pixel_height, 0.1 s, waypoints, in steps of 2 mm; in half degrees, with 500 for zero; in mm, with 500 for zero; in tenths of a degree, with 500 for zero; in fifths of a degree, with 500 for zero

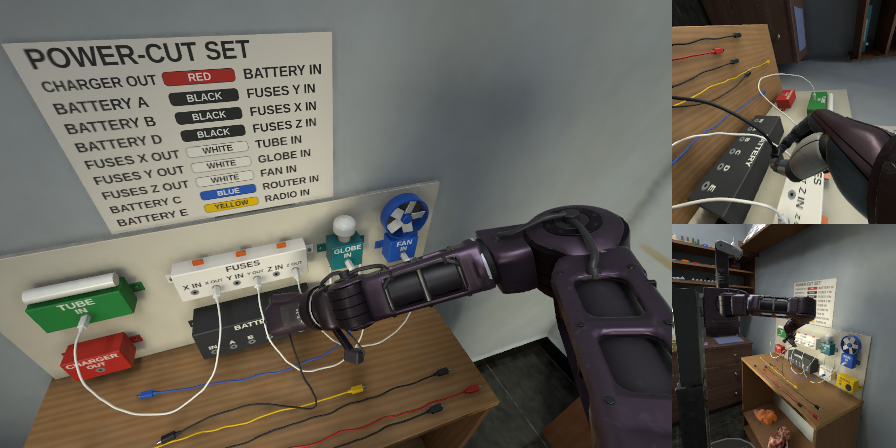R -93 488 338, -15 78 60, -97 1 -26, 2, tips 13 29 104, 14 49 105, 6 38 52, -8 34 48, -18 35 43. Base. Head -8 38. Camera 1518, 0 61 79, 100 0 0

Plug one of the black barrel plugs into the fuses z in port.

R280298514500493501499t501510497i501490496m500500500r500500500l501499501 B500499500
